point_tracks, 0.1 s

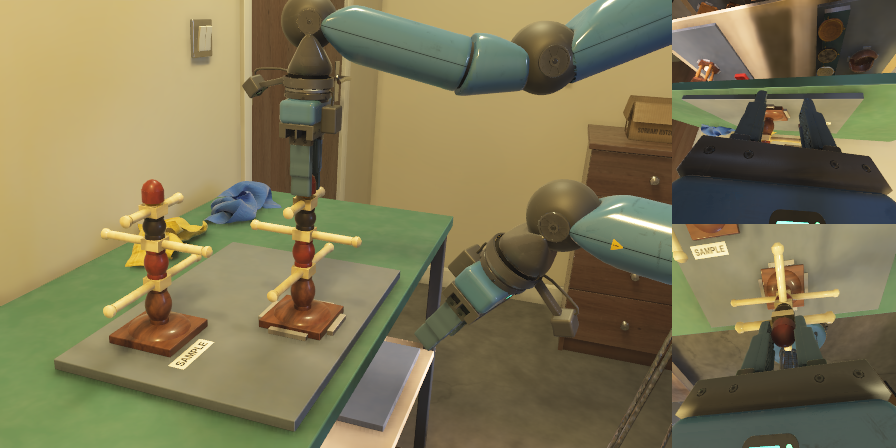R -43 -57 929, -4 95 32, 28 -30 91, 28. L 130 131 809, -48 63 61, -65 22 -73, 42. Base. Camera 480, 4 -95 -32
0: (306.8, 98.6, 0.890)
1: (299.2, 187.2, 0.907)
2: (310.0, 179.0, 0.951)
10: (499.7, 272.2, 0.735)
11: (425.0, 336.6, 0.786)
12: (451.8, 319.9, 0.832)
base: (0.000, 0.000, 0.000)

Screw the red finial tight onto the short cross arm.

0: (306.7, 98.8, 0.891)
1: (299.9, 184.5, 0.921)
2: (309.3, 181.9, 0.936)
10: (499.9, 272.2, 0.735)
11: (425.2, 336.6, 0.786)
12: (451.9, 319.8, 0.832)
